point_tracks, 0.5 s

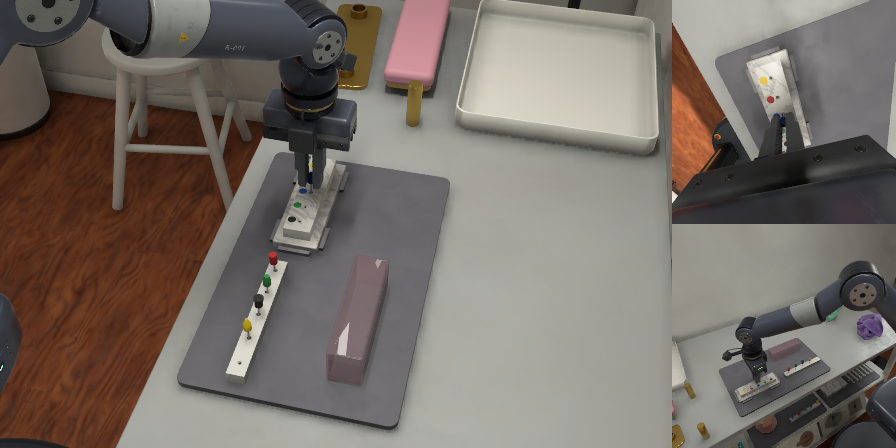R -34 -63 1143, -1 70 71, 97 17 -16, 9. Camera 833, 0 -71 -71
0: (308.8, 103.4, 1.057)
1: (299.4, 173.9, 1.145)
2: (320.1, 177.5, 1.140)

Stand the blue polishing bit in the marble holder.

0: (308.8, 108.0, 1.062)
1: (300.5, 178.0, 1.149)
2: (319.3, 181.3, 1.145)
